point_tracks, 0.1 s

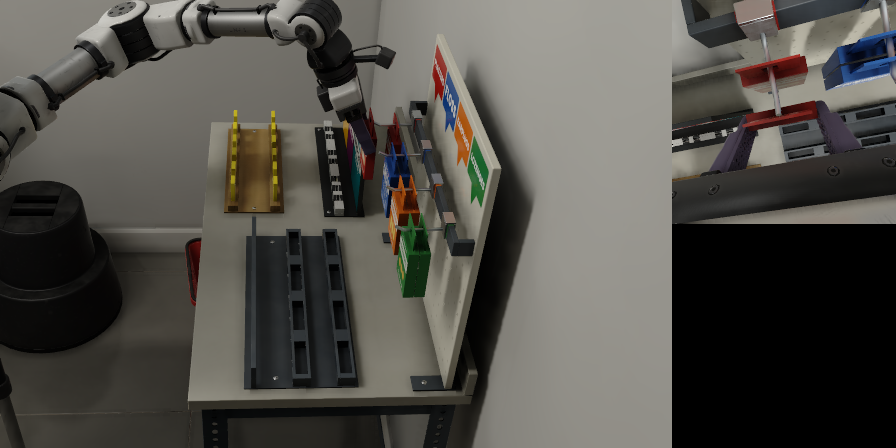R 51 -152 1374, 37 72 59, 8 61 -79, 64. Base. Camera 971, 6 -79 -61
0: (339.2, 76.3, 1.303)
1: (362.2, 121.8, 1.407)
2: (367.5, 147.4, 1.341)
base: (0.000, 0.000, 0.000)

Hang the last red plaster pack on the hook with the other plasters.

0: (347.2, 79.3, 1.308)
1: (369.8, 124.6, 1.411)
2: (375.4, 149.7, 1.346)
